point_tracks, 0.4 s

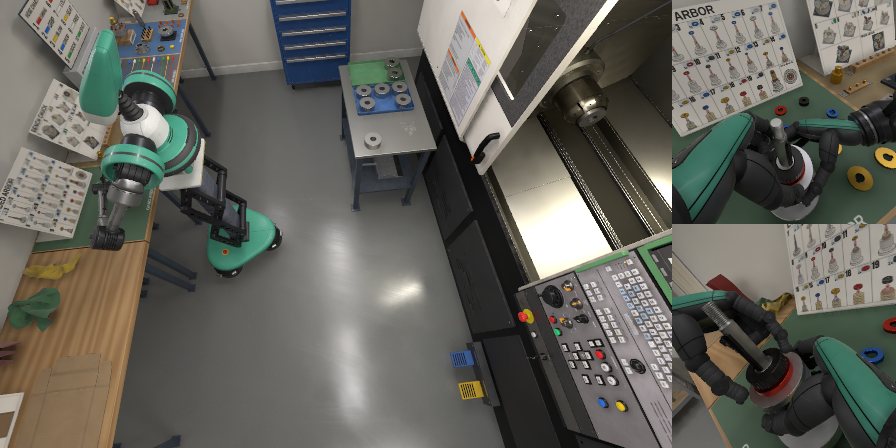R -1165 -171 1529, 43 90 -3, -89 42 -17, 70, tips 15 6 125, 21 90 125, 4 91 126, -12 91 121, -27 87 110. L -1166 -195 1486, 6 -7 100, 100 6 -6, 36, tips 15 -11 125, 15 -82 125, 6 -43 74, -10 -40 66, -21 -39 59. Base. Camera 1361, -2 -43 -90
0: (112.6, 172.0, 1.532)
1: (130.0, 188.5, 1.537)
2: (113.1, 195.0, 1.521)
3: (0.015, 0.006, 0.125)
4: (0.021, 0.090, 0.125)
5: (0.004, 0.091, 0.126)
6: (-0.012, 0.091, 0.121)
7: (-0.027, 0.087, 0.110)
10: (94.7, 184.6, 1.367)
11: (120.4, 186.4, 1.485)
12: (110.3, 185.9, 1.488)
13: (0.015, -0.011, 0.125)
14: (0.015, -0.082, 0.125)
15: (0.006, -0.043, 0.074)
16: (-0.010, -0.040, 0.066)
17: (-0.021, -0.039, 0.059)
base: (0.000, 0.000, 0.000)

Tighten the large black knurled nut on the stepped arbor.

0: (112.2, 171.8, 1.532)
1: (128.1, 188.9, 1.535)
2: (114.1, 194.3, 1.522)
3: (0.018, 0.024, 0.124)
4: (0.021, 0.083, 0.126)
5: (0.004, 0.088, 0.125)
6: (-0.012, 0.088, 0.122)
7: (-0.027, 0.090, 0.109)
10: (104.0, 182.1, 1.371)
11: (119.9, 183.3, 1.493)
12: (109.6, 189.3, 1.478)
14: (0.015, -0.081, 0.125)
15: (0.006, -0.044, 0.074)
